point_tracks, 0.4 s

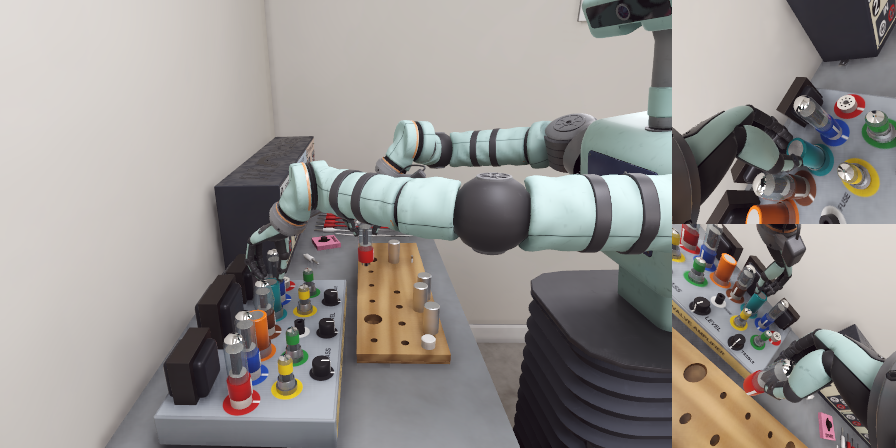R 57 12 866, 3 94 35, -100 2 4, 23, tips 13 18 104, 18 54 106, 3 54 105. L -120 91 776, 3 94 35, 92 11 -37, 22, tips 13 -21 106, 18 -57 106, 4 -55 106. Base. Camera 494, -3 -94 -35
0: (362.4, 171.4, 0.824)
1: (373.3, 228.6, 0.865)
2: (352.2, 229.0, 0.866)
3: (0.013, 0.018, 0.104)
4: (0.018, 0.054, 0.106)
5: (0.003, 0.054, 0.105)
10: (263.8, 210.6, 0.734)
11: (279.8, 274.2, 0.768)
12: (259.7, 270.8, 0.783)
13: (0.013, -0.021, 0.106)
14: (0.018, -0.057, 0.106)
15: (0.004, -0.055, 0.106)
base: (0.000, 0.000, 0.000)

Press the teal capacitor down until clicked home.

0: (362.6, 171.1, 0.824)
1: (369.9, 228.5, 0.865)
2: (356.0, 228.7, 0.866)
3: (0.014, 0.027, 0.103)
4: (0.018, 0.046, 0.104)
5: (0.004, 0.052, 0.104)
10: (293.8, 199.2, 0.696)
11: (315.0, 266.9, 0.729)
12: (281.7, 263.2, 0.747)
13: (0.013, -0.012, 0.105)
14: (0.018, -0.067, 0.105)
15: (0.004, -0.067, 0.105)
